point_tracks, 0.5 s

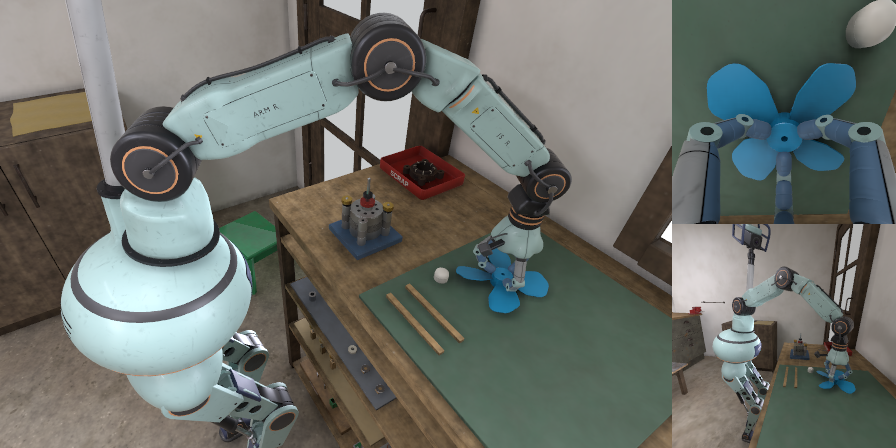R 351 109 878, -1 77 63, 1 -63 77, 33, tips 0 -24 134, 21 13 133, -22 12 133. Base. Camera 666, 1 -77 -63
0: (518.4, 231.4, 0.802)
1: (505.6, 284.2, 0.857)
2: (498.0, 265.8, 0.898)
3: (0.000, -0.024, 0.134)
4: (0.021, 0.013, 0.133)
5: (-0.022, 0.012, 0.133)
base: (0.000, 0.000, 0.000)

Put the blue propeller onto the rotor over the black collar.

0: (523.8, 217.2, 0.779)
1: (509.1, 269.5, 0.841)
2: (503.4, 256.6, 0.870)
3: (0.000, -0.020, 0.131)
4: (0.017, 0.010, 0.130)
5: (-0.017, 0.009, 0.131)
